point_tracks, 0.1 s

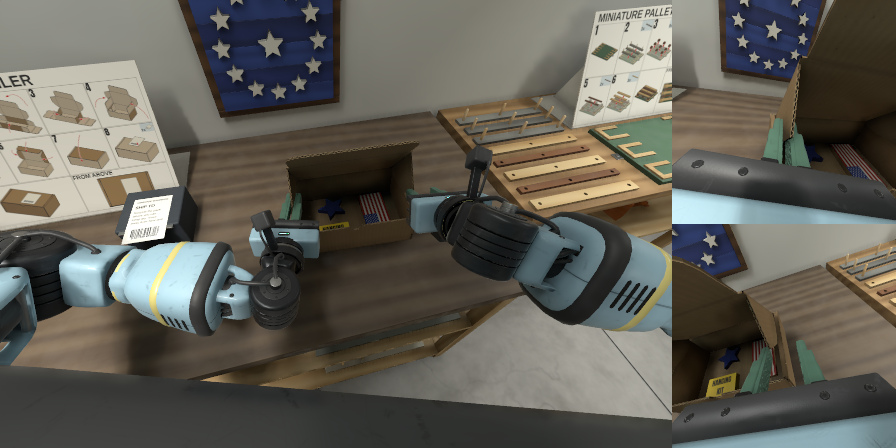R 161 -54 511, -9 -35 93, 99 -8 6, 35. L -82 -45 539, 2 -73 68, 100 3 0, 6. Base. Head 4 53. Camera 511, 0 -61 -80
0: (453.4, 214.9, 0.399)
1: (407.6, 194.9, 0.510)
2: (436.4, 192.6, 0.513)
10: (283.7, 248.6, 0.457)
11: (299.4, 200.0, 0.539)
12: (286.2, 199.7, 0.539)
base: (0.000, 0.000, 0.000)
head: (0.071, 0.919)

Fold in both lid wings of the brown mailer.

0: (476.5, 170.0, 0.399)
1: (424.8, 174.9, 0.515)
2: (449.1, 170.6, 0.519)
10: (273.2, 249.2, 0.462)
11: (288.5, 201.1, 0.545)
12: (278.2, 200.8, 0.544)
head: (0.074, 0.918)
